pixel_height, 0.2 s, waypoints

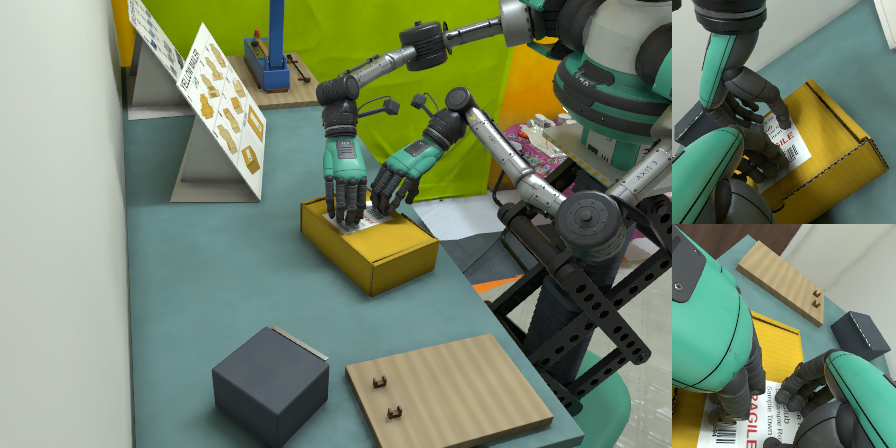R 55 604 940, 0 100 -3, 18 -3 -98, 32, tips 14 25 124, 21 72 126, 4 72 125, -13 73 122, -27 75 109. L 140 611 989, -11 99 -5, 84 12 53, 62, tips 14 -8 124, 21 -86 125, 4 -84 125, -13 -87 122, -28 -89 109. Base. Camera 689, 2 56 83, 100 -4 0

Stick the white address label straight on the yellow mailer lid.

R352210081500501499502t506497501i500500500m500500500r500500500l500501500 L393202074502500498499t500500500i500500500m501502501r500500500 B500500499
